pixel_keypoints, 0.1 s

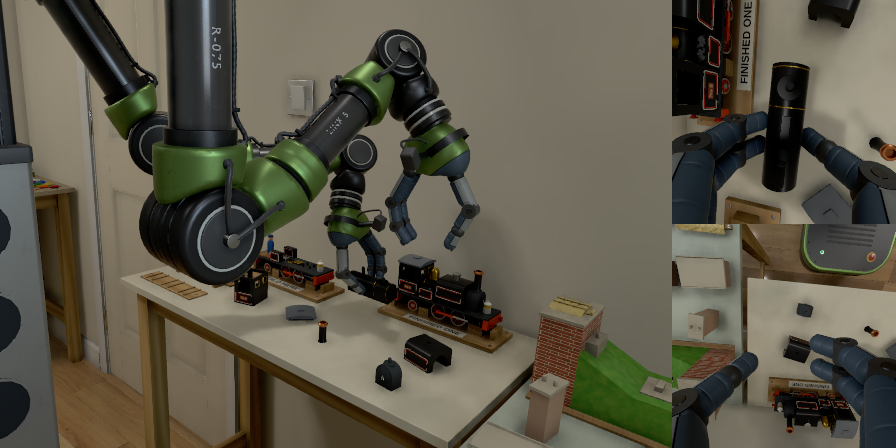R 129 16 752, -4 97 25, -87 -16 48, 44, tips 0 -31 145, 12 30 147, -12 30 146. L 58 109 1023, 32 92 23, -65 39 -65, 25, tips 0 21 145, 12 -21 147, -12 -21 146. Base. Camera 452, 4 -97 -25

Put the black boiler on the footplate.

R577443540591572532552556545t500501500i500499500m500500500 L500487512517576526530563508t500489496i500511497m500510497 B500500500
